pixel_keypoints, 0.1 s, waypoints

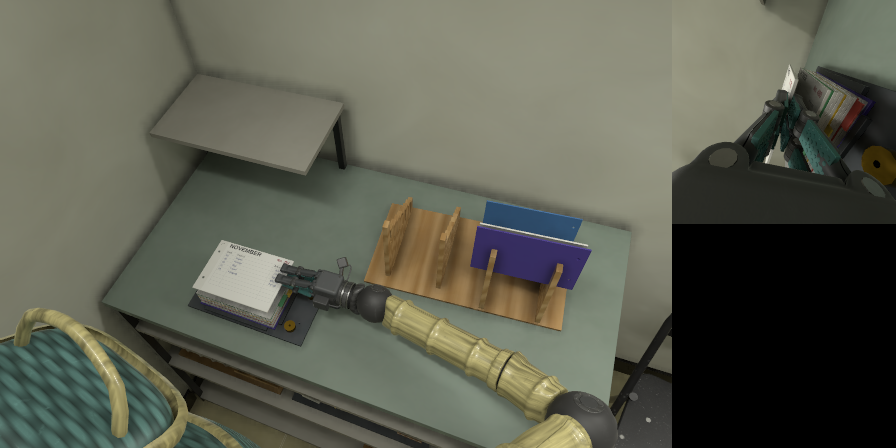R -122 126 1314, -92 -24 31, 11 59 80, 3. Base. Camera 1213, -11 -58 -80

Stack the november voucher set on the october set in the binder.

R494599503448575506450580501 B500500500
